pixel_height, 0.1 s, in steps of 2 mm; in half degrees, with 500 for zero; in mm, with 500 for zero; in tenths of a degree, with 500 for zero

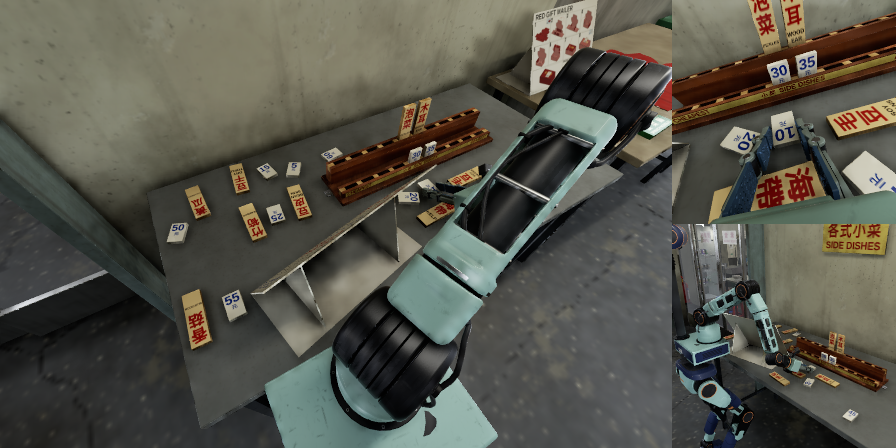R 304 635 613, -40 52 76, 88 0 47, 40. Base. Camera 1460, 0 80 60, 100 0 0

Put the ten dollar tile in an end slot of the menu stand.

R436184421498500500489
